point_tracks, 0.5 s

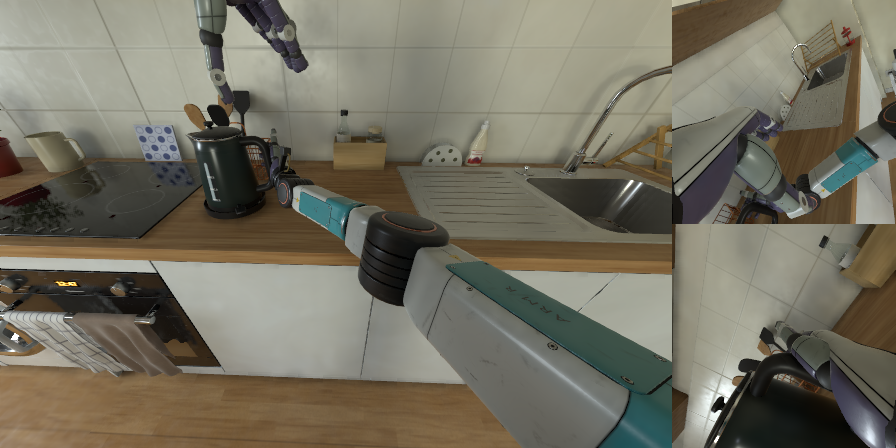R -235 -210 626, -92 -37 11, 30 -52 80, 0, tips 65 96 80, 23 89 109, 5 93 116, -14 87 111, -33 77 96. L -92 -194 293, 20 69 70, -74 57 -35, 93, tips 15 10 122, 21 -103 119, 4 -105 123, -13 -106 119, -28 -102 98. Camera 1283, 0 -81 -58
0: (289.5, 162.6, 0.613)
1: (248.6, 148.9, 0.618)
2: (253.0, 147.1, 0.634)
3: (0.065, 0.096, 0.080)
4: (0.023, 0.089, 0.109)
5: (0.005, 0.093, 0.116)
6: (-0.014, 0.087, 0.111)
7: (-0.033, 0.077, 0.096)
10: (210.8, -73.6, 0.209)
11: (225.0, 90.4, 0.273)
12: (299.1, 60.9, 0.312)
13: (0.015, 0.010, 0.122)
14: (0.021, -0.103, 0.119)
15: (0.004, -0.105, 0.123)
16: (-0.013, -0.106, 0.119)
17: (-0.028, -0.102, 0.098)

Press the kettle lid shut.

0: (290.1, 163.1, 0.613)
1: (249.3, 149.2, 0.618)
2: (253.6, 147.4, 0.634)
3: (0.064, 0.096, 0.079)
6: (-0.013, 0.087, 0.110)
10: (210.6, -74.0, 0.208)
11: (224.9, 90.2, 0.273)
12: (299.0, 60.7, 0.312)
15: (0.004, -0.104, 0.123)
